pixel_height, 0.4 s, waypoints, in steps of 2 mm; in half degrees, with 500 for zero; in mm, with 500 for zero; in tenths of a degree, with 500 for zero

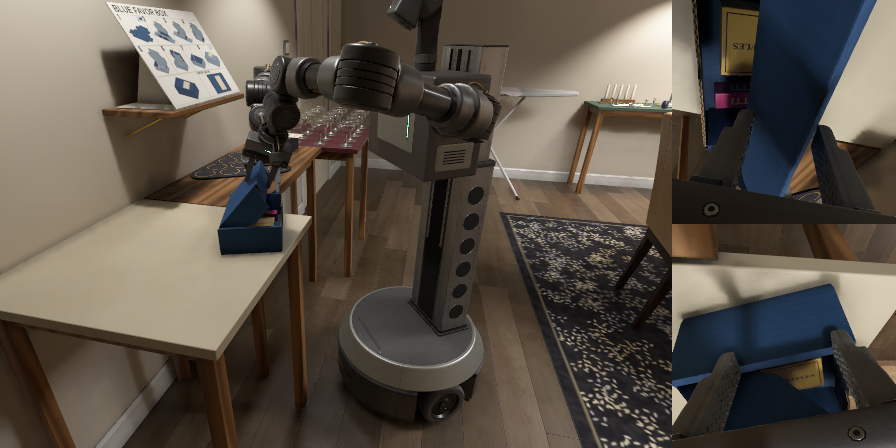R -211 402 1086, 5 89 -45, 99 0 11, 70. L -198 329 961, -37 89 27, -93 -35 -10, 45. Base. Camera 1242, 0 43 90, 100 -1 0

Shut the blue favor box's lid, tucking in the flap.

R263192414502500501501 L263188444500500503499 B500500500
